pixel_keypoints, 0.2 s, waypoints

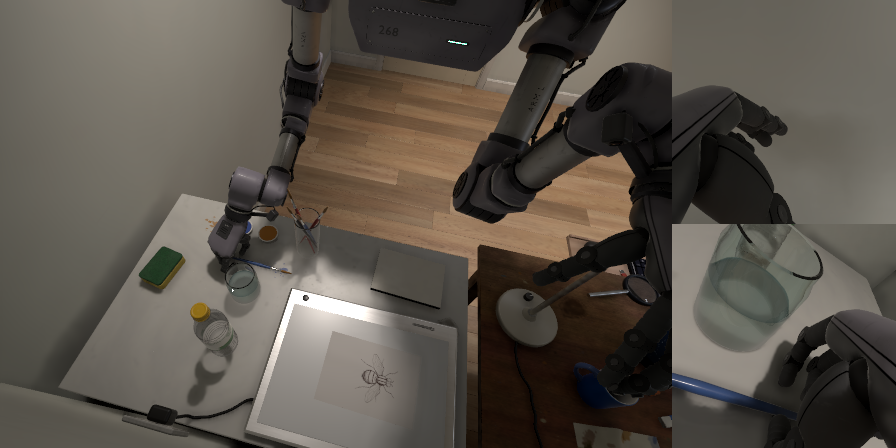R -262 96 905, -5 56 83, -53 69 -49, 13, tips 16 27 108, 23 66 110, 5 44 75, -11 40 67, -27 38 59. L 239 97 337, -55 68 49, -8 -62 78, 96, tips 15 12 123, 26 -105 124, 5 -106 125, -16 -106 122, -40 -102 103. Base. Camera 821, 6 -56 -83

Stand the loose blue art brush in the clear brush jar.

R391518502406544504396562500t501500499i500500499m500501499r500500499l500500500 L863526497707579498781729498 B500499500
